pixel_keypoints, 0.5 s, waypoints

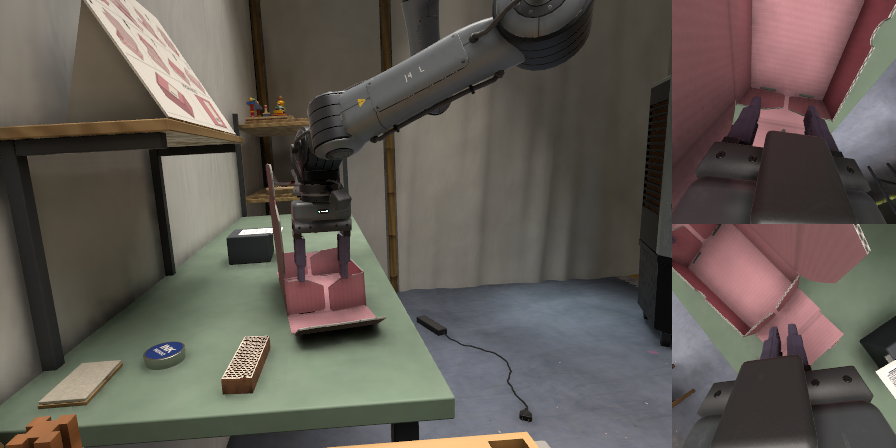R -62 6 930, -14 95 -26, -91 -2 41, 13. L -23 82 682, 2 99 16, 98 -5 19, 63. Base. Camera 268, -6 -98 -17

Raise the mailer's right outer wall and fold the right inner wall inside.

R465443587468507584464510598 L487477502515577502465583501 B500500500
